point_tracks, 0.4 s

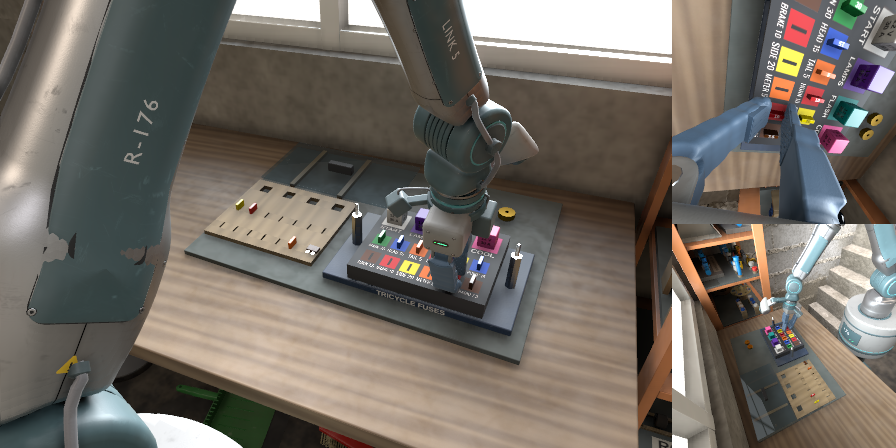R 162 61 734, 13 65 75, 43 -71 55, 18. Base. Camera 559, -4 -80 -60
0: (455.4, 209.0, 0.645)
1: (447.7, 277.9, 0.724)
2: (456.1, 257.3, 0.745)
base: (0.000, 0.000, 0.000)

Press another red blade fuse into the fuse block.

0: (453.2, 203.7, 0.641)
1: (443.9, 278.0, 0.716)
2: (455.8, 249.3, 0.745)
